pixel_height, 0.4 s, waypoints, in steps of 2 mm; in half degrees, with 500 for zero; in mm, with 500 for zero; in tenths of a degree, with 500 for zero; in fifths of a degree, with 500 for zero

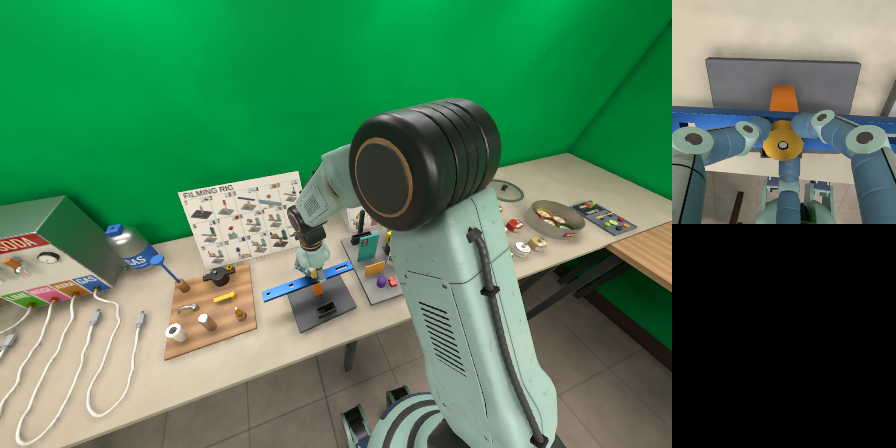R -64 613 379, 1 100 0, 100 -1 -6, 23, tips 0 -19 145, 18 5 145, -15 14 146. Base. Head -19 46. Camera 1520, 0 72 70, 100 0 0

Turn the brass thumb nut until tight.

R315273455500501500485t501520490i467501482m519469480 B500500500
